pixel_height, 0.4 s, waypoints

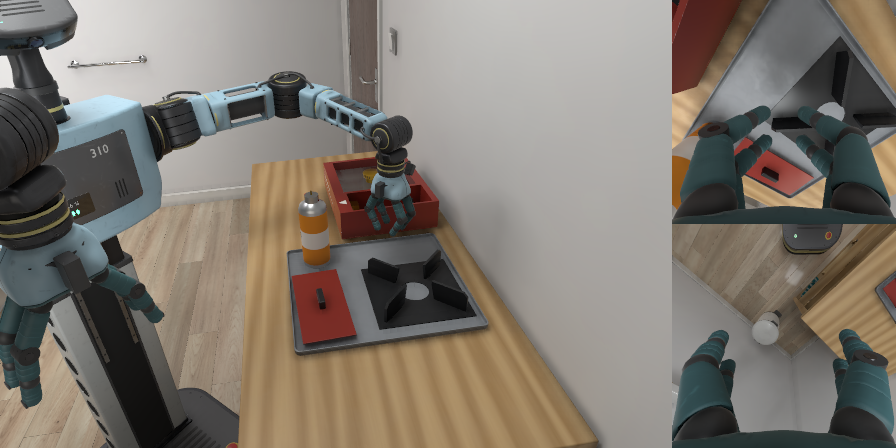R -275 335 342, 0 100 0, 60 0 80, 112, tips 19 -66 131, 19 66 131, -19 66 131, -19 -66 131. L 96 559 913, -1 100 0, 76 1 -66, 27, tips 18 22 131, 19 -22 131, -19 -21 131, -19 22 131. Camera 685, -3 52 86, 100 5 0

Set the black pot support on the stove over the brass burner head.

R087341351500500500500 L399280084499493499501t500500499i500499500m500500500r500501500
